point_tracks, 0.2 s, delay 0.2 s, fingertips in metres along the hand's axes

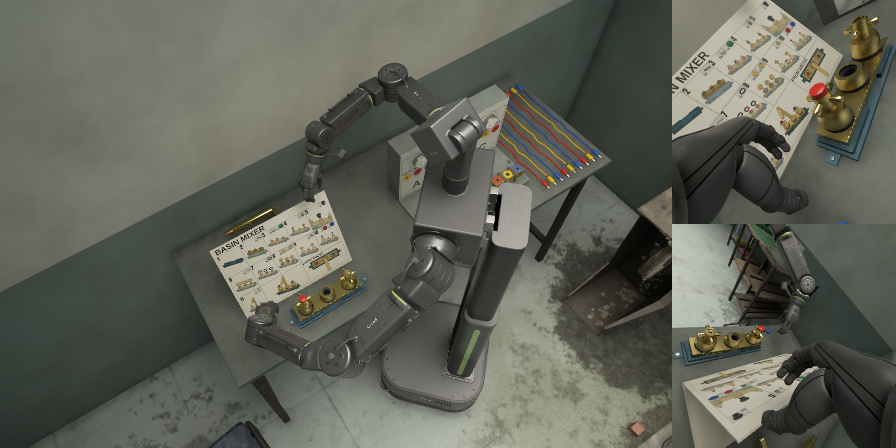R -66 -100 1691, 9 51 85, -46 78 -42, 39, tips 13 13 105, 20 65 105, 5 65 105, -8 34 55, -18 33 50. L -196 305 1685, 9 51 85, 4 85 -52, 47, tips 13 -9 105, 20 -69 105, 5 -69 105, -8 -34 55, -18 -33 50. Base. Camera 1692, -8 -52 -85
0: (309.5, 169.5, 1.589)
1: (318.7, 185.0, 1.704)
2: (309.9, 198.9, 1.679)
3 thumb: (0.013, 0.013, 0.105)
4 index: (0.020, 0.065, 0.105)
5 middle: (0.005, 0.065, 0.105)
6 ring: (-0.008, 0.034, 0.055)
7 little: (-0.018, 0.033, 0.050)
10: (266.3, 304.2, 1.583)
11: (273.6, 328.6, 1.668)
12: (274.0, 308.8, 1.702)
13 thumb: (0.013, -0.009, 0.105)
14 index: (0.020, -0.069, 0.105)
15 middle: (0.005, -0.069, 0.105)
16 ring: (-0.008, -0.034, 0.055)
17 little: (-0.018, -0.033, 0.050)
base: (0.000, 0.000, 0.000)

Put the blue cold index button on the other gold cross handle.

0: (309.4, 169.5, 1.589)
1: (318.7, 185.0, 1.704)
2: (309.9, 199.0, 1.679)
4 index: (0.019, 0.066, 0.105)
5 middle: (0.006, 0.066, 0.105)
10: (268.3, 329.2, 1.604)
11: (278.6, 351.2, 1.690)
12: (272.9, 332.4, 1.724)
